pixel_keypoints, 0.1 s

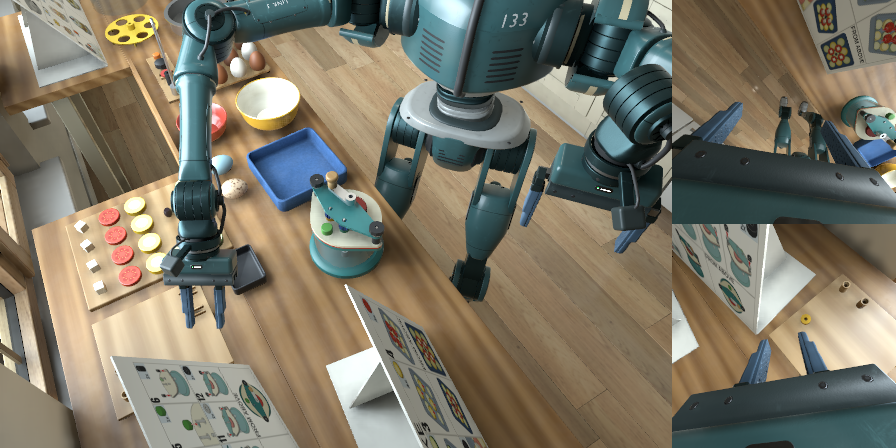R -222 163 850, 0 95 30, -100 0 0, 40. L 314 6 660, 3 59 80, -92 -29 25, 110. Base. Camera 869, -3 -60 -80

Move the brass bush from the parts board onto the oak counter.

R364562513374668493341658502 L771413500
